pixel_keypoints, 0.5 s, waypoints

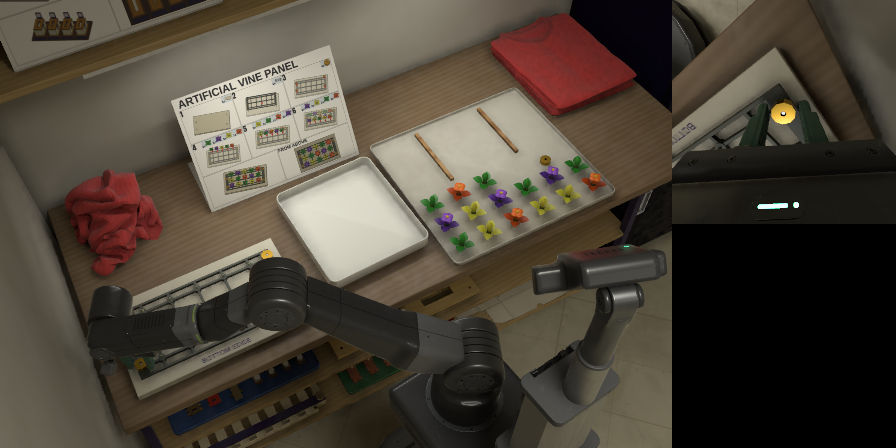R -421 300 1663, 5 61 79, -100 -1 8, 35. Base. Camera 1520, -5 -61 -79

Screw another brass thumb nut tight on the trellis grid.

R290665500315693508294718492 B500500500
